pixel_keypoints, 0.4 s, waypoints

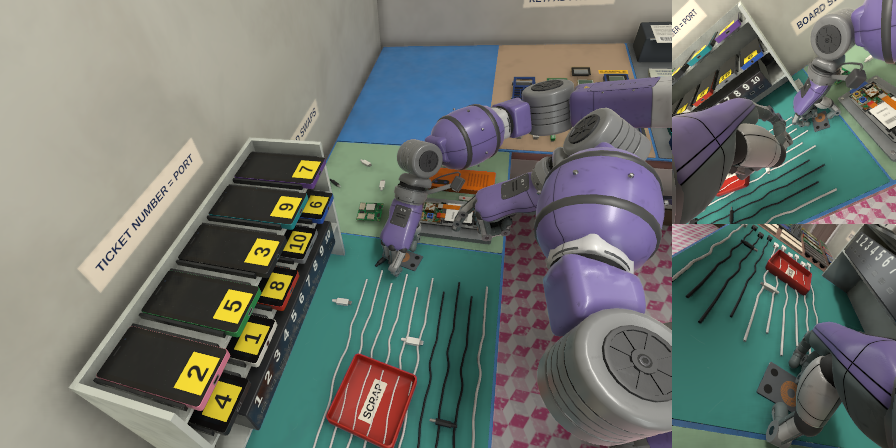R 149 80 904, 16 69 71, -53 66 -53, 31, tips 15 16 107, 16 80 108, 6 44 74, -10 40 65. L 260 19 693, 15 68 71, 96 8 -28, 0, tips 33 -78 94, 29 -110 121, 5 -40 64, -10 -37 59. Base. Camera 719, -15 -68 -71

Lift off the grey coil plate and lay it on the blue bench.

R566491496575536498562564494t501498499i500499500 L667433500t500499500i500500500m500500500r500500500 B500500500
